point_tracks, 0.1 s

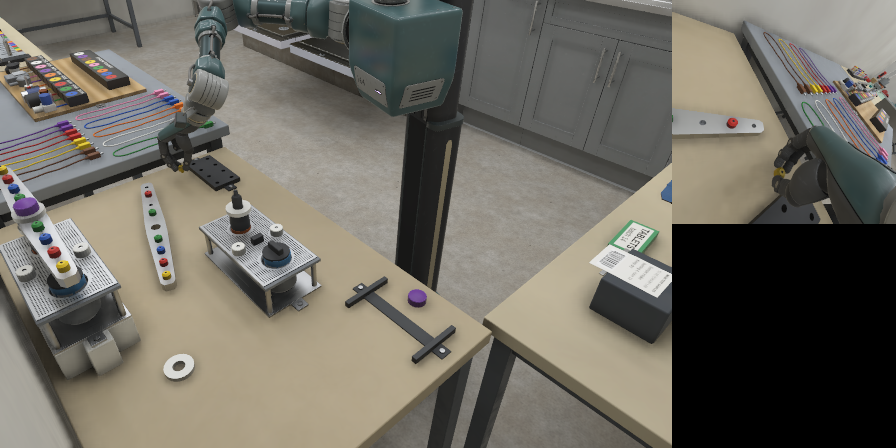R -378 -143 1214, 3 79 61, -97 -13 22, 9, tips 16 36 124, 24 59 125, 6 60 125, -10 42 58, -22 41 52. Base. Camera 1458, -1 -80 -60
0: (168.9, 119.1, 1.140)
1: (185.6, 165.0, 1.210)
2: (174.9, 163.7, 1.217)
3: (0.016, 0.036, 0.124)
4: (0.024, 0.059, 0.125)
5: (0.006, 0.060, 0.125)
6: (-0.010, 0.042, 0.058)
7: (-0.022, 0.041, 0.052)
base: (0.000, 0.000, 0.000)

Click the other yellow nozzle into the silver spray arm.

0: (148.6, 125.3, 1.117)
1: (165.3, 171.3, 1.189)
2: (157.5, 170.7, 1.192)
3: (0.016, 0.043, 0.122)
4: (0.023, 0.057, 0.124)
5: (0.006, 0.056, 0.123)
6: (-0.010, 0.043, 0.057)
